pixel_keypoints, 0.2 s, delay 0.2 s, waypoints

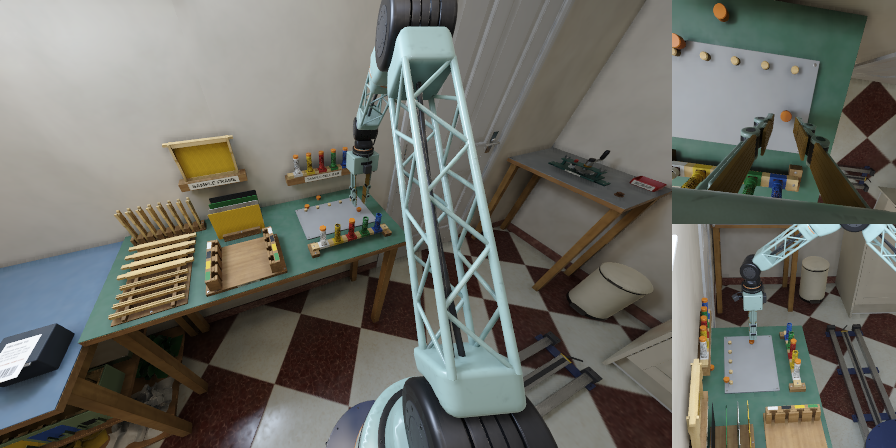R 115 -119 1104, 1 77 64, 93 -24 28, 40. Camera 710, 0 -75 -66

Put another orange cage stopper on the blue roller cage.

R524434510517467512528464511
